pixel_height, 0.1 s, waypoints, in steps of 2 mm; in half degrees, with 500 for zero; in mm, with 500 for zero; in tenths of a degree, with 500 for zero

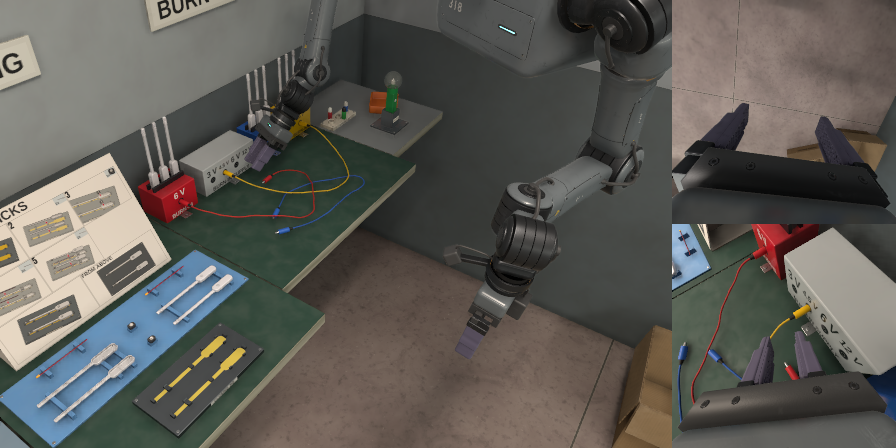R -207 842 1287, -56 75 -36, -55 0 84, 32. L 248 731 621, -14 99 7, 56 2 83, 94. Base. Camera 1719, 1 63 77, 100 -2 0

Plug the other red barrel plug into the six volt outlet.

R266153438500465500500 L477328494 B500500500
